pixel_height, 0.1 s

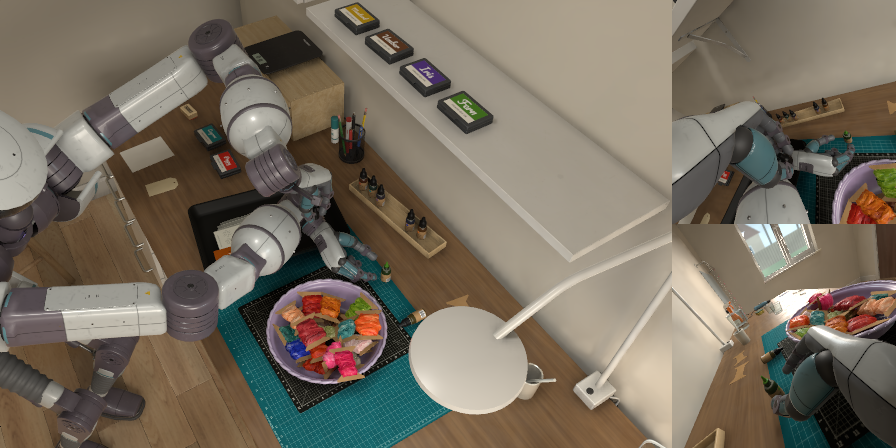R 90 1304 985, 85 52 -5, -6 1 -100, 26, tips 21 26 153, 22 90 155, 9 54 93. L -50 1086 978, 0 100 0, -48 0 -88, 11, tips 21 -41 153, 34 -73 154, 9 -72 154. Camera 1359, 0 76 65, 100 0 0

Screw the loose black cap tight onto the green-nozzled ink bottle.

R376269039500500500499t500500500i499500500m500500500 L313215256500500500489t501495499i499505498m500501500
